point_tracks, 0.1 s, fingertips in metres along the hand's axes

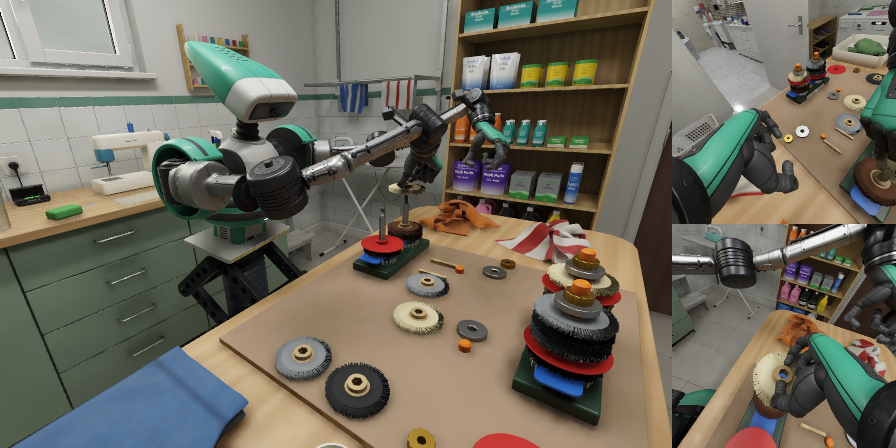R 185 -100 864, -28 76 59, 62 -32 72, 14, tips 18 26 107, 18 66 108, 6 45 65, -10 43 57, -22 41 52. L 375 -141 866, -34 93 13, -46 -29 84, 24, tips 16 -20 107, 16 -74 108, 6 -43 74, -10 -40 66, -21 -39 60. Base. Camera 413, -3 -94 -35
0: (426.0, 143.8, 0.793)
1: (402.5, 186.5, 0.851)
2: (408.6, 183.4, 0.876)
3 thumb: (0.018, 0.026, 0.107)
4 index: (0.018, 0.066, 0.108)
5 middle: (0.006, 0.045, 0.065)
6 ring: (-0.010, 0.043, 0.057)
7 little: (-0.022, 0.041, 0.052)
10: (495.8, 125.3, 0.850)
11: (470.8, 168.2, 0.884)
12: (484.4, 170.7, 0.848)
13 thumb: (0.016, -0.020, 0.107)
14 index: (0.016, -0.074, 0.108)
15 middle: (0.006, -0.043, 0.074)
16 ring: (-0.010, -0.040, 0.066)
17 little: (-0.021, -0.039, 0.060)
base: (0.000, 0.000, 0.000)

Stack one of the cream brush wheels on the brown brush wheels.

0: (425.4, 149.2, 0.801)
1: (403.7, 190.5, 0.865)
2: (407.2, 188.5, 0.879)
3 thumb: (0.017, 0.029, 0.105)
4 index: (0.018, 0.061, 0.106)
5 middle: (0.006, 0.045, 0.064)
6 ring: (-0.010, 0.043, 0.056)
7 little: (-0.022, 0.042, 0.052)
10: (495.9, 125.3, 0.850)
11: (470.8, 168.3, 0.884)
12: (484.5, 170.8, 0.847)
13 thumb: (0.017, -0.020, 0.107)
